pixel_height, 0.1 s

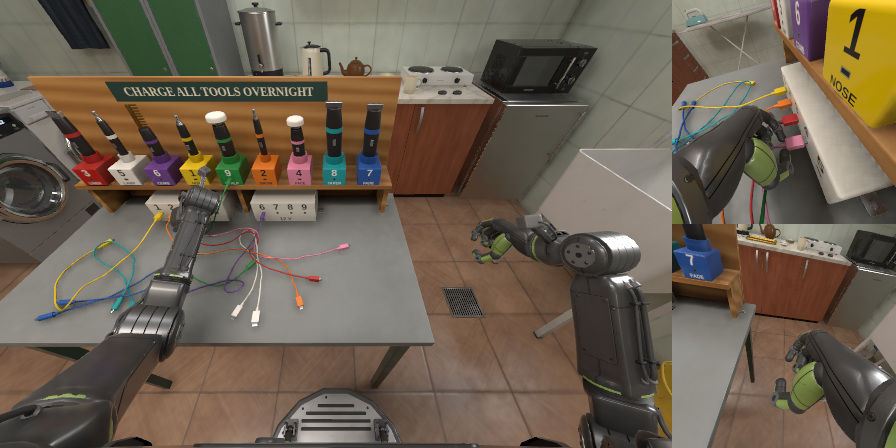R 338 442 346, -42 89 17, 28 -5 96, 17, tips 17 25 107, 17 69 107, 6 44 74, -10 40 66, -21 39 60. L -449 525 514, -7 90 43, 100 3 8, 4, tips 16 -34 107, 19 -60 109, 7 -44 63, -10 -41 57, -21 -41 52. Base. Head 0 46. Camera 556, 0 72 70, 100 0 0

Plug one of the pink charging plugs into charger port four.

R471247114500500500501t500500500i500500500m500500499r500500500l500500499 L200220033501499500496t503485492i502517489m500500500r500500500l500500500 B500500500 E499500
